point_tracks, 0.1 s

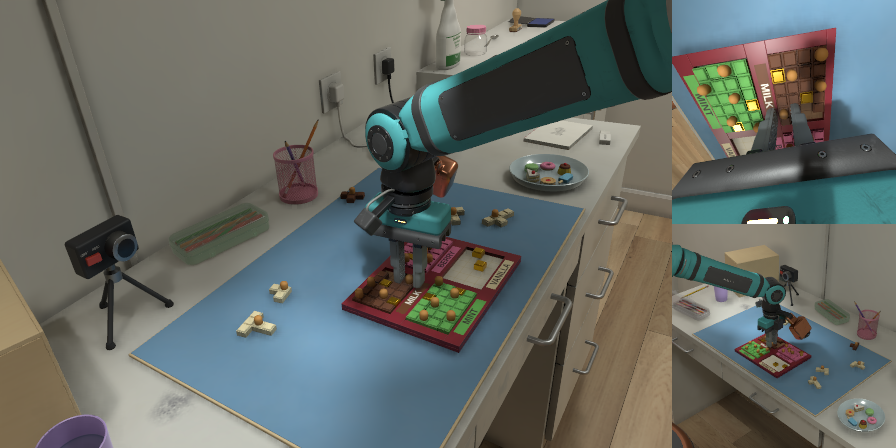R 108 77 828, 8 86 50, -86 -19 47, 20. Camera 527, -9 -86 -50
0: (406.4, 203.5, 0.768)
1: (420.7, 277.8, 0.819)
2: (395.8, 271.5, 0.838)

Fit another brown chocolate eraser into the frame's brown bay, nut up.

0: (406.5, 203.2, 0.768)
1: (420.8, 277.5, 0.819)
2: (395.8, 271.2, 0.837)
